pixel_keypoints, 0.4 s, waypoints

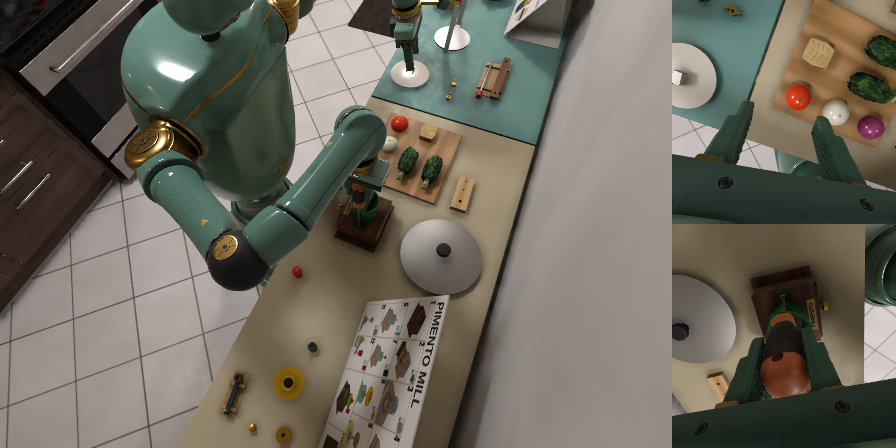R 51 -70 811, 5 41 91, -91 -35 21, 32. L 206 -449 987, 27 47 84, -27 87 -40, 55. Base. Camera 940, -5 -43 -90

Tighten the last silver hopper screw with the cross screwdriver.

R523404495531446505513454486 L570188499572265499577237499 B500500501
